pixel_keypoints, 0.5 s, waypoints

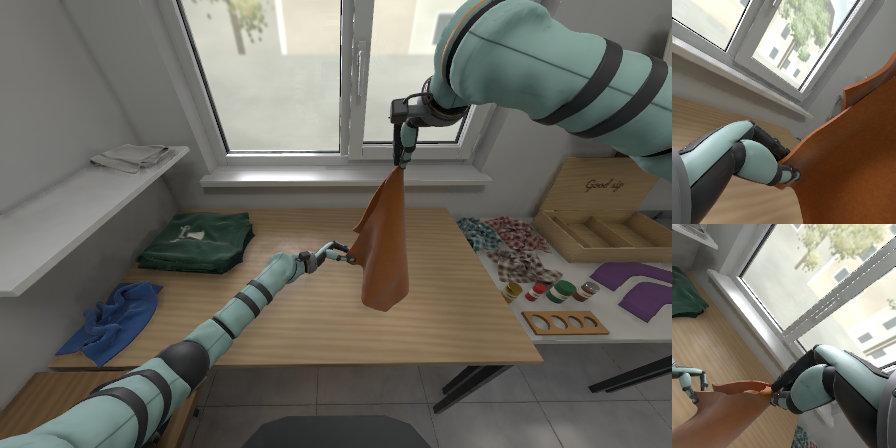R 116 -116 410, -1 68 73, -14 -72 68, 0, tips 9 31 105, 16 42 105, 3 38 103. L 49 95 665, 96 26 -3, -20 64 -74, 1, tips 13 -30 106, 18 -44 106, 4 -42 107. Base. Head 0 40. Camera 1533, 0 -75 -66

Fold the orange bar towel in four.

R580294500564410495559399504t506519492i501486494m500498499 L477530500515548505516545495t502475490i499516493m500510495 B500500500
